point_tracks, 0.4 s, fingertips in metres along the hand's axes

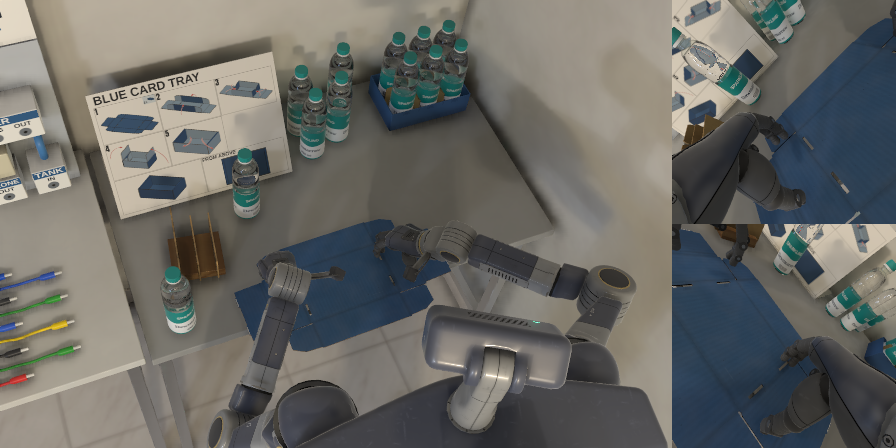R 134 89 1859, -6 54 84, -72 -60 34, 81, tips 15 -2 125, 24 95 125, 7 95 125, -10 40 66, -21 39 60. L -109 135 1805, -6 56 82, 21 81 -54, 72, tips 14 -4 124, 24 -91 126, 7 -91 125, -10 -40 66, -21 -40 60. Base. Camera 1635, 7 -54 -84
0: (402.0, 234.3, 1.758)
1: (412.2, 277.0, 1.842)
2: (378.2, 248.9, 1.876)
3 thumb: (0.015, -0.002, 0.125)
4 index: (0.024, 0.095, 0.125)
5 middle: (0.007, 0.095, 0.125)
6 ring: (-0.010, 0.040, 0.066)
7 little: (-0.021, 0.039, 0.060)
10: (285.3, 255.7, 1.707)
11: (288.3, 303.6, 1.780)
12: (280.9, 267.2, 1.830)
13 thumb: (0.014, -0.004, 0.124)
14 index: (0.024, -0.091, 0.126)
15 middle: (0.007, -0.091, 0.125)
16 ring: (-0.010, -0.040, 0.066)
17 little: (-0.021, -0.040, 0.060)
base: (0.000, 0.000, 0.000)

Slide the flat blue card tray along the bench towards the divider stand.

0: (395.8, 244.4, 1.745)
1: (410.0, 282.4, 1.835)
2: (368.1, 263.5, 1.854)
5 middle: (0.006, 0.095, 0.125)
10: (287.2, 232.5, 1.723)
11: (293.3, 283.1, 1.789)
12: (282.7, 249.7, 1.844)
13 thumb: (0.014, -0.003, 0.124)
15 middle: (0.006, -0.091, 0.125)
17 little: (-0.021, -0.040, 0.059)
